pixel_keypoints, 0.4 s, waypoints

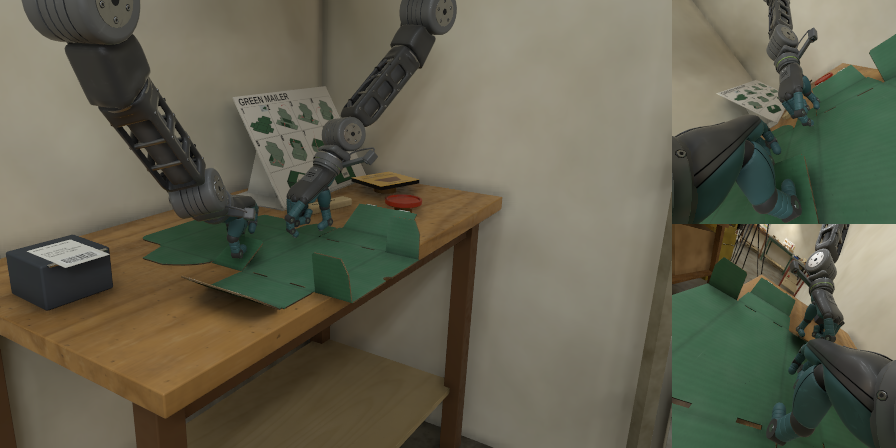R -54 20 1269, -3 96 27, -70 17 -69, 31, tips 18 18 107, 14 86 112, 6 44 74, -10 40 66. L -170 37 1183, 7 77 63, -22 63 -75, 26, tips 17 -18 106, 16 -75 108, 6 -44 74, -10 -40 66. Base. Camera 419, 1 -95 -30

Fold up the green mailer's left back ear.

R486408575489487565475490569t499501499i502489496m500500500r500500500 L435429487435526467443511469t502499500i500500500m500500500r500500500 B500500500
